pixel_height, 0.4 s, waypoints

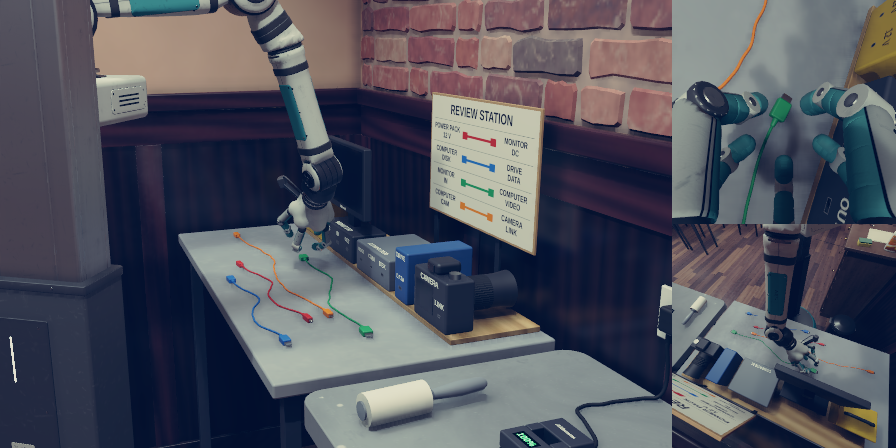R -78 476 1783, -19 73 66, 98 21 4, 54, tips 0 -35 147, 33 -11 147, 21 28 147, -21 28 147, -33 -11 147. Base. Camera 550, 0 24 97, 100 1 0

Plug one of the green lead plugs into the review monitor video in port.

R302248028500500500501t500500500i501500500m501501500r499501500l499500500
